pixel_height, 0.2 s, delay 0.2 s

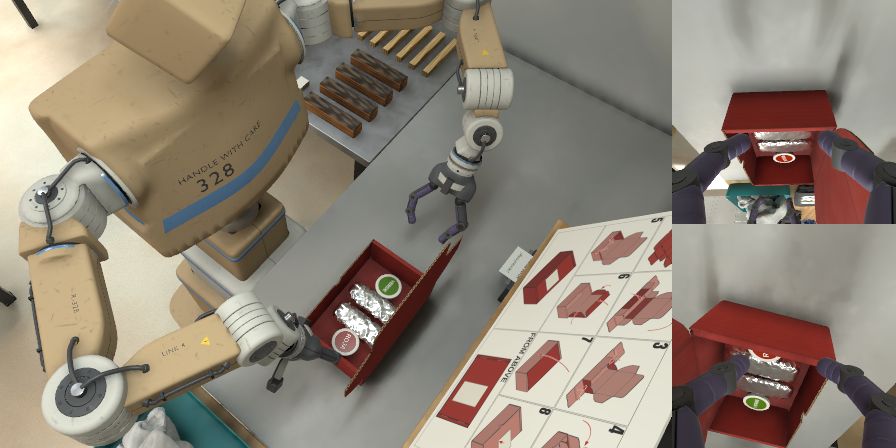R -45 952 258, 24 95 20, -87 12 48, 56, tips 0 -37 146, 0 36 146. L 184 927 493, -31 87 -39, 79 0 -62, 57, tips 0 37 146, 0 -36 147. Base. Camera 1070, 0 88 48, 100 1 0

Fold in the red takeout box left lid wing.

R315340115496499501501t500500500i500500500 L443221151490500508501t500500500i500499500 B500500500
